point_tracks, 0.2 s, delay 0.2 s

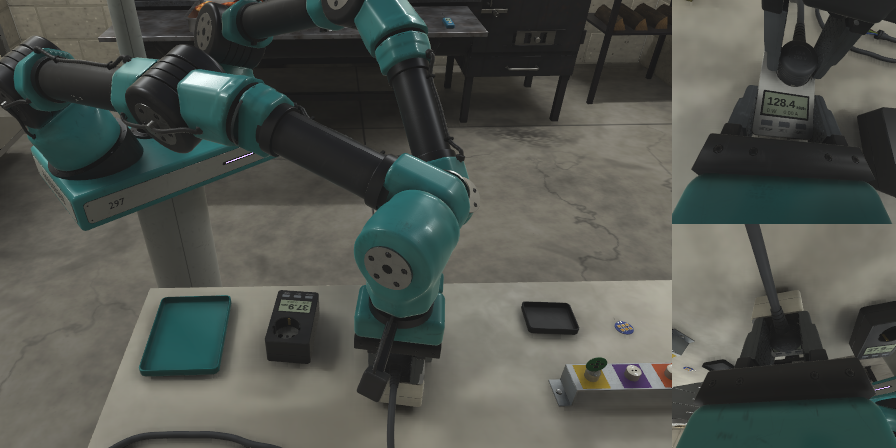R 72 167 649, 2 78 63, -99 -9 14, 36. L 86 161 708, -14 88 -45, -99 -9 14, 59. Camera 1381, -1 -81 -59
0: (400.6, 292.3, 0.573)
1: (418.2, 364.4, 0.645)
2: (371.8, 358.6, 0.653)
10: (407.9, 262.5, 0.763)
11: (370.7, 342.4, 0.713)
12: (431.1, 349.5, 0.703)

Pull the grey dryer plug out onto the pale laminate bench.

0: (400.7, 268.3, 0.557)
1: (403.6, 341.4, 0.633)
2: (386.6, 339.4, 0.636)
10: (406.8, 265.4, 0.764)
11: (373.2, 346.6, 0.718)
12: (426.3, 352.8, 0.708)
